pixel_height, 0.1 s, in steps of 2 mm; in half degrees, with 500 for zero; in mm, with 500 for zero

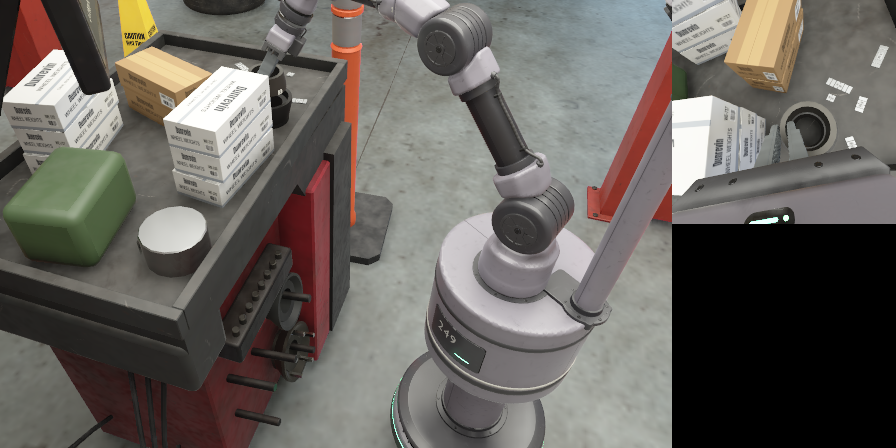R -160 606 1086, -47 88 1, 21 9 97, 14. Camera 1686, 1 69 72, 100 -1 0

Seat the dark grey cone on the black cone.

R260086533501500500486
